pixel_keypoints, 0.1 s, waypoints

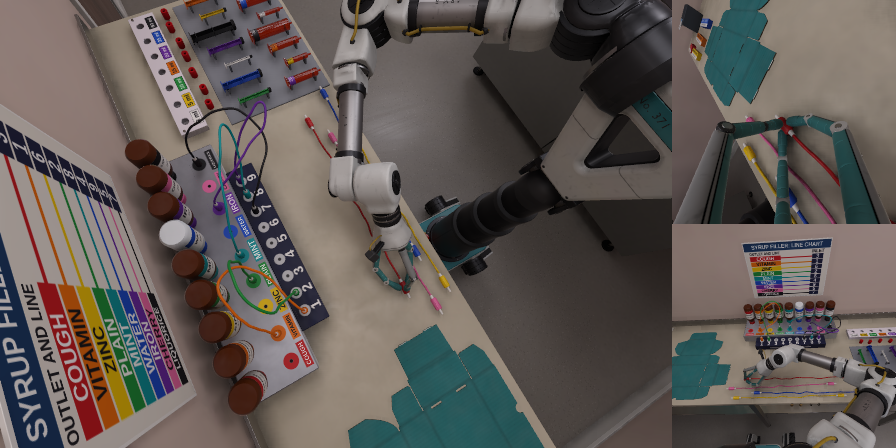R 167 150 768, 29 79 54, -38 -42 82, 9, tips 0 -8 198, 11 4 199, -11 4 199. Base. Camera 784, 7 -26 -96

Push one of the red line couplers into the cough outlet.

R560528464571588473565581464t500509497i483492493m518491493 B500500500
